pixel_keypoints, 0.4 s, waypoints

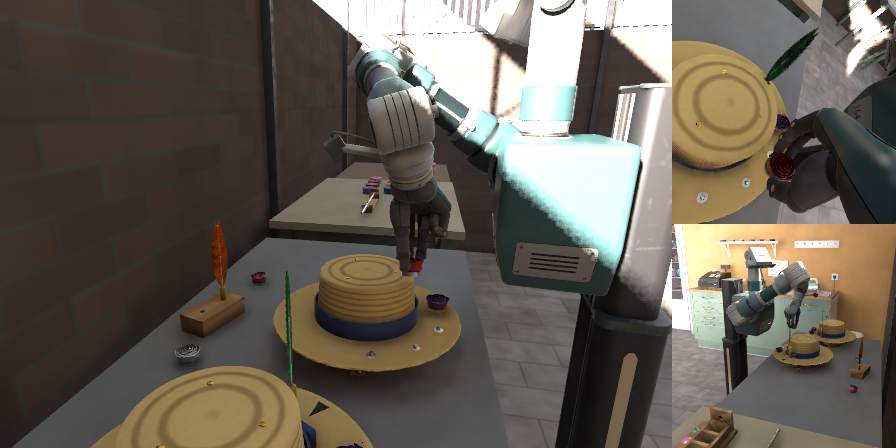R 112 55 640, 0 99 11, 44 -9 89, 26, tips 15 27 124, 24 67 125, 6 68 125, -10 43 56, -22 42 51. Base. Camera 433, 0 -96 -28

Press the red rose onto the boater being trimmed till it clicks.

R591463475581584498592578470t501510498i499496499m500494498r500499500l501499500 B500500500
